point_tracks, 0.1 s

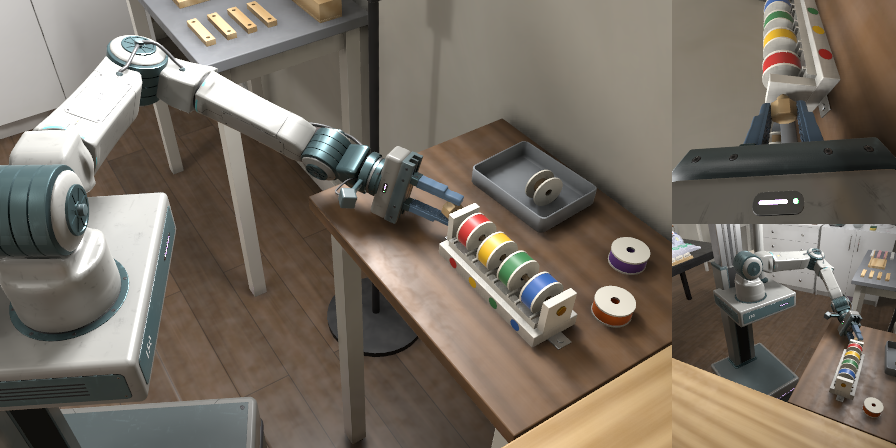R 182 -24 1119, 88 41 -25, -22 80 56, 30. Camera 1591, -4 -73 -68
0: (382.0, 177.9, 1.149)
1: (454.9, 194.8, 1.105)
2: (445.2, 220.6, 1.133)

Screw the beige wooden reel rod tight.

0: (383.2, 178.9, 1.148)
1: (453.3, 203.2, 1.112)
2: (449.2, 214.2, 1.123)
